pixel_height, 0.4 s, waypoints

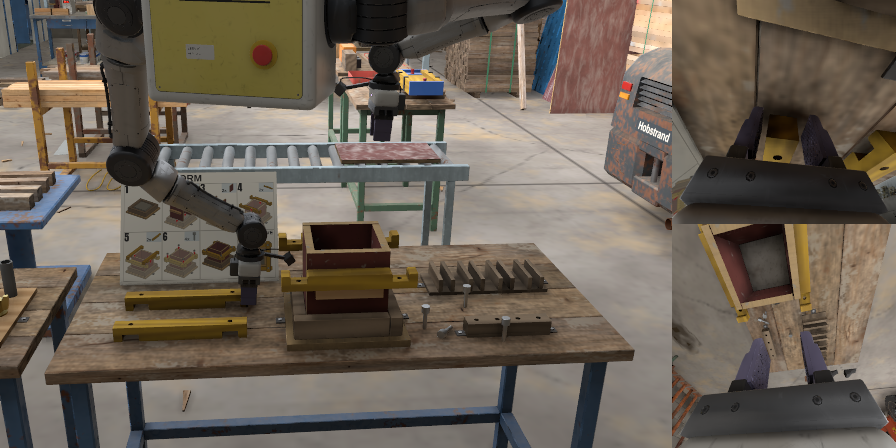R 107 376 1572, -5 100 0, -10 0 100, 40. L -207 799 1584, -6 100 -1, 10 0 -99, 49. Camera 826, 1 36 93, 100 -2 0

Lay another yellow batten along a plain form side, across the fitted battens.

R379132450 L248298015500500500500
